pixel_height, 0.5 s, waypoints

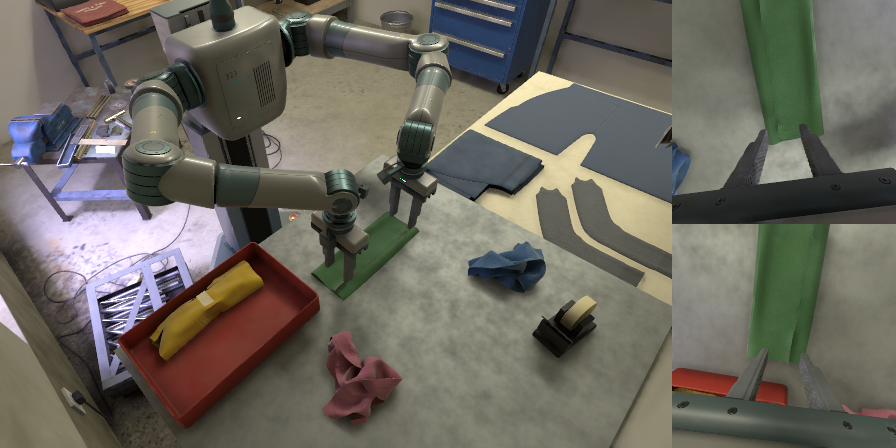R -36 820 615, -5 100 4, 71 6 -70, 51. L 133 821 778, -4 100 5, -71 -6 70, 50. Base. Camera 887, -4 73 68, 100 5 0

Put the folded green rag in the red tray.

R332271030495500494500 L394220030494499495500 B501500500
